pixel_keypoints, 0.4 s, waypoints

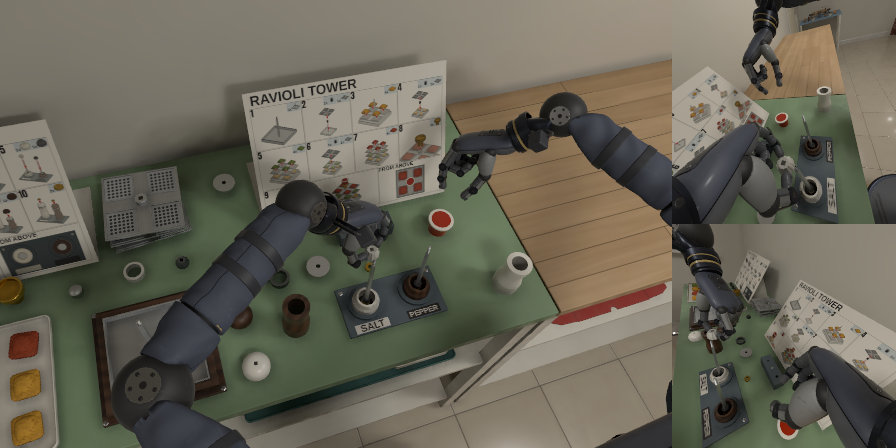R 221 -67 1007, -29 79 54, -87 -45 20, 16, tips 15 25 124, 15 69 126, 6 43 74, -10 40 66, -21 39 59. L 61 52 949, 16 70 70, -65 61 -46, 12, tips 17 -27 107, 18 -65 108, 6 -44 65, -10 -43 57, -22 -42 52. Base. Camera 1015, 7 -52 -85

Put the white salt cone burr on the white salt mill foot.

R645361500625450500610439500t500500500i500500500m500500500r500500500l500500500 L530476505534555506541545500t500498499i501504498m500500500r500500500l500500500
